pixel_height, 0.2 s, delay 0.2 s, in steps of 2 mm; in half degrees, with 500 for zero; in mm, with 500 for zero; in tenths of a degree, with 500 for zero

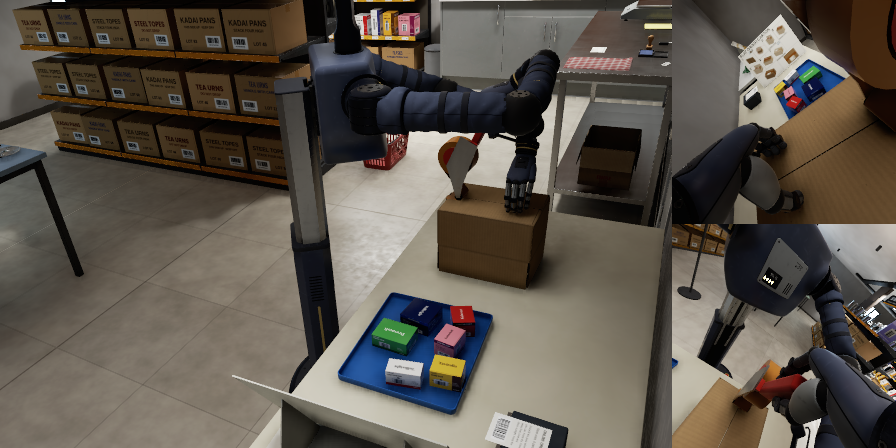R 365 570 1494, -17 98 10, -85 -20 49, 17, tips 16 33 124, 22 65 126, 5 65 125, -10 43 56, -22 41 51. L 445 793 1446, 0 100 0, 45 0 89, 64, tips 15 -8 125, 21 -88 125, 4 -86 125, -13 -90 122, -28 -91 108. Base. Camera 1786, -4 49 87, 100 9 0

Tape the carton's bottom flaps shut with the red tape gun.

R495127605499500499485t500528489i498477491m500483492r500500500l500500500 L512203493500500501504t500503500i500500500m500497501r500500500l500500500 B500500500
